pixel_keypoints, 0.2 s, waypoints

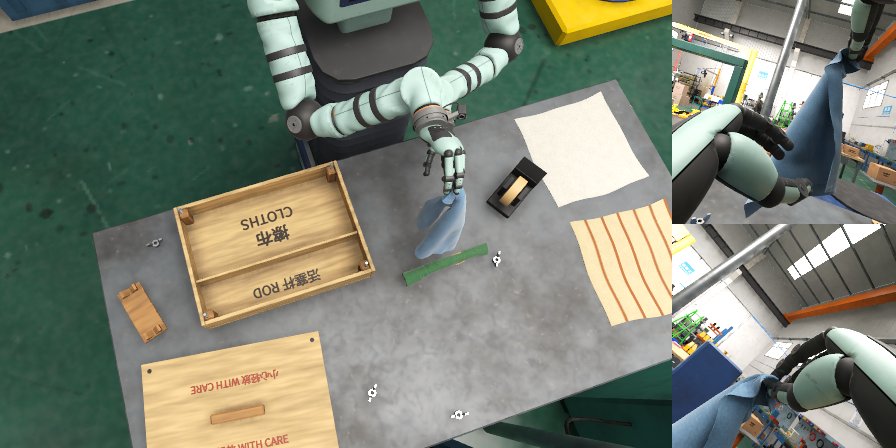R 206 -64 906, 14 96 24, 10 23 -97, 0, tips 13 38 103, 18 50 104, 3 39 104. L 216 -106 1088, -45 89 -7, -77 -34 54, 32, tips 13 -17 104, 17 -62 105, 3 -62 105. Base. Camera 2091, 1 -31 -95

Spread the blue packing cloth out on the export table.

R608344500t501507497i500496499m500499499 L620359498588428496606437499t500498500i500502500m500501500 B500500500
